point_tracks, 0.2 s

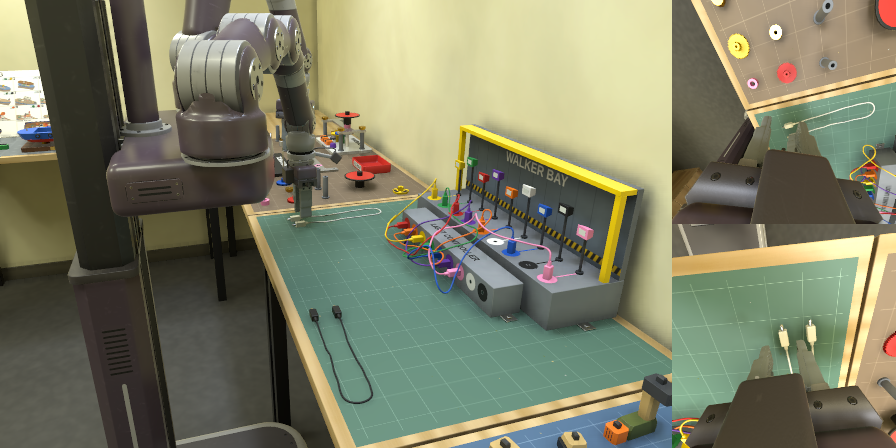R -84 -37 1367, 1 93 38, -37 -35 86, 36. L -113 -212 1452, -6 94 33, 98 11 -14, 36. Base. Camera 531, -1 -92 -38
0: (300.4, 163.0, 1.322)
1: (305.4, 212.2, 1.343)
2: (298.4, 205.1, 1.391)
10: (294.8, 99.7, 1.413)
11: (303.4, 145.7, 1.448)
12: (283.4, 143.9, 1.456)
base: (0.000, 0.000, 0.000)

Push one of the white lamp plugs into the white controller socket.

0: (299.9, 165.2, 1.325)
1: (304.2, 213.7, 1.350)
2: (298.5, 207.8, 1.390)
10: (294.7, 99.7, 1.413)
11: (303.4, 145.7, 1.449)
12: (283.4, 143.9, 1.457)
